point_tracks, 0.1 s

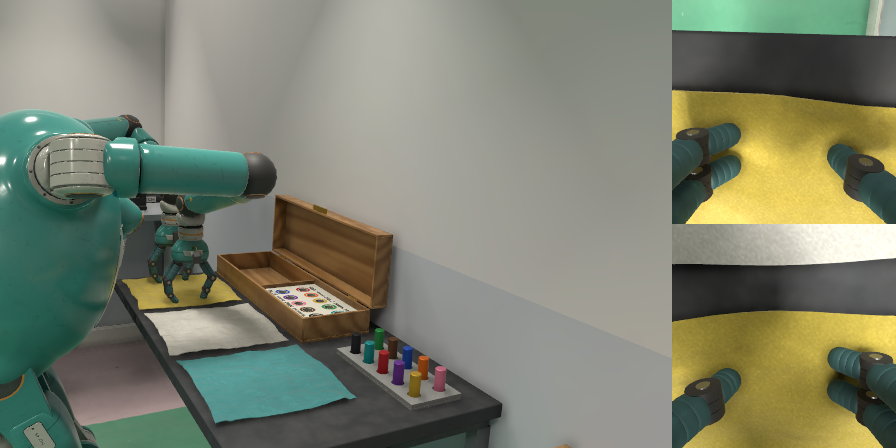R -365 178 1518, -7 98 19, -88 3 -47, 56, tips 0 -37 146, 12 36 146, -12 36 146. L -447 143 1667, -7 98 19, 88 -3 47, 56, tips 0 37 145, 12 -36 147, -12 -36 147. Base. Camera 508, 6 -98 -19
0: (189.4, 247.8, 1.495)
1: (203.0, 293.5, 1.536)
2: (172.7, 296.0, 1.500)
3: (0.000, -0.037, 0.146)
4: (0.012, 0.036, 0.146)
5: (-0.012, 0.036, 0.146)
10: (171.7, 232.5, 1.644)
11: (184.7, 274.6, 1.685)
12: (156.7, 276.4, 1.649)
13: (0.000, 0.037, 0.145)
14: (0.012, -0.036, 0.147)
15: (-0.012, -0.036, 0.147)
base: (0.000, 0.000, 0.000)

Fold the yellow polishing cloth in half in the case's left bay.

0: (189.4, 248.8, 1.496)
1: (199.9, 294.8, 1.533)
2: (175.8, 296.7, 1.504)
3: (0.000, -0.032, 0.146)
4: (0.012, 0.031, 0.146)
5: (-0.012, 0.031, 0.146)
10: (171.8, 233.2, 1.645)
11: (181.8, 275.6, 1.681)
12: (159.6, 277.0, 1.653)
13: (0.000, 0.032, 0.145)
14: (0.012, -0.031, 0.147)
15: (-0.012, -0.031, 0.147)
